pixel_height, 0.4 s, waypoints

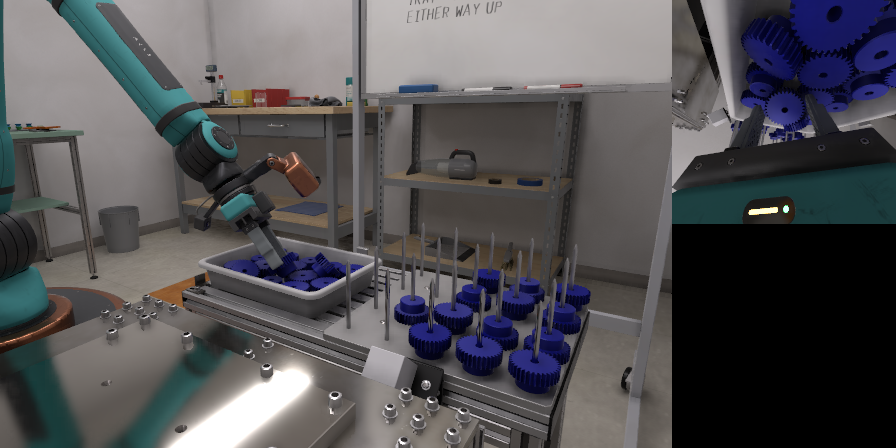R -103 252 742, 55 80 -23, 7 24 97, 58. Camera 300, 0 25 97, 100 1 0

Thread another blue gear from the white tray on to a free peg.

R277258048500500500484
